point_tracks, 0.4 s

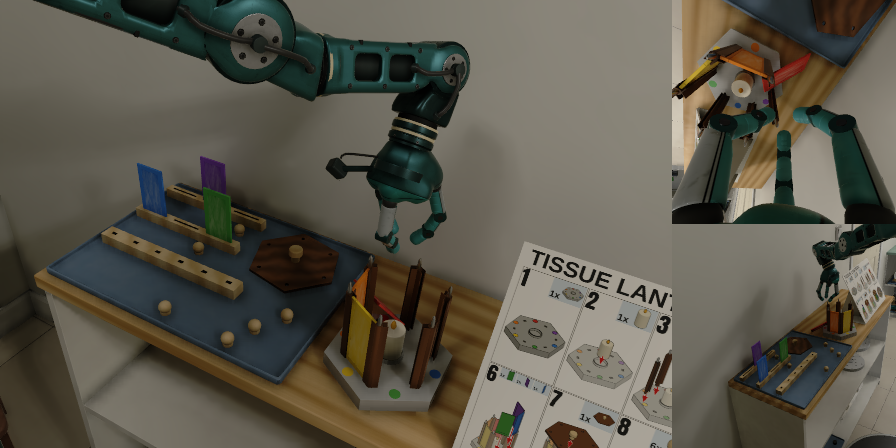R 95 16 812, 3 74 67, 54 -58 61, 26, tips 0 -21 153, 19 11 152, -18 11 152. Base. Camera 668, 8 -82 -57
0: (404.4, 167.7, 0.731)
1: (392.3, 243.4, 0.798)
2: (407.1, 224.8, 0.826)
3: (0.000, -0.021, 0.153)
4: (0.019, 0.011, 0.152)
5: (-0.018, 0.011, 0.152)
base: (0.000, 0.000, 0.000)

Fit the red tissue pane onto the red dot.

0: (389.8, 159.9, 0.754)
1: (378.5, 231.2, 0.827)
2: (408.5, 225.3, 0.830)
5: (-0.019, 0.011, 0.152)
